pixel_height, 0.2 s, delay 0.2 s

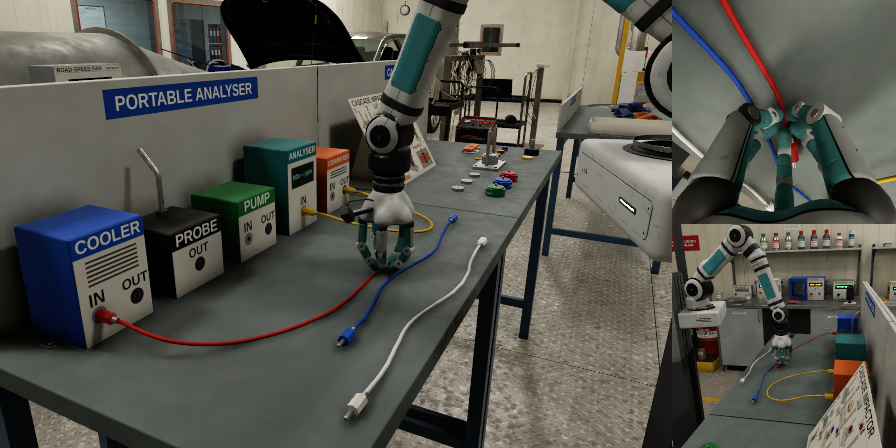R 97 403 952, 0 100 0, 28 0 96, 13, tips 0 -15 147, 16 -5 147, 9 13 147, -7 11 144, -15 -5 147. Base. Camera 419, 0 32 95, 100 0 0

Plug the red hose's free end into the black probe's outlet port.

R383253036500498500505t500502500i497501499m499499500r497506505l502501500 B500500500
